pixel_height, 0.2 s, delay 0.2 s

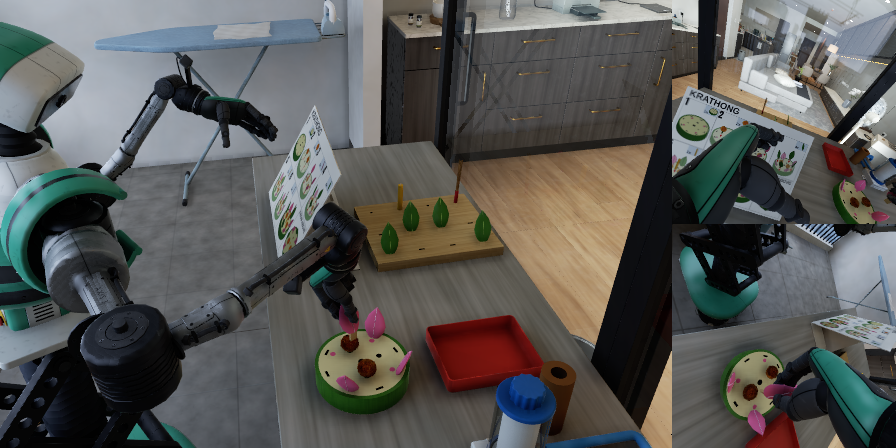R 4 678 767, 42 90 -6, -60 33 73, 3, tips 15 37 125, 24 54 126, 6 55 125, -10 42 58, -22 42 52. L -206 543 1214, 48 51 -71, -82 -2 -56, 96, tips 15 12 123, 21 -106 124, 4 -106 125, -13 -107 122, -28 -104 102. Base. Camera 867, -1 54 84, 100 3 0

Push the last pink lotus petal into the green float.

R329310166501466501497t502508498i499495498m500496498r500500500l500500500 L249136325 B500500500
